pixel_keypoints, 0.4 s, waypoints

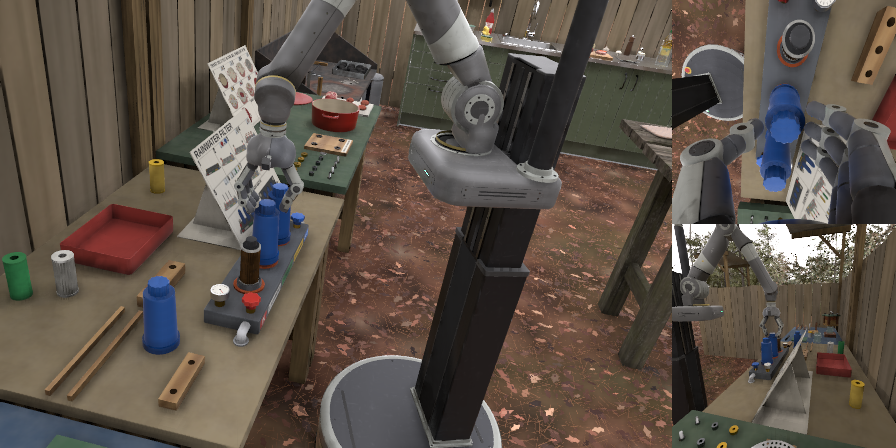R -165 -54 1305, -12 87 48, -99 -14 1, 55, tips 0 -40 175, 30 38 178, 0 39 178, -30 38 178. Base. Camera 813, 12 -87 -48

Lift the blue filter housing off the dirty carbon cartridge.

R435398499440476480424456518t500500500i500500500m500500500r500500500 B500500500
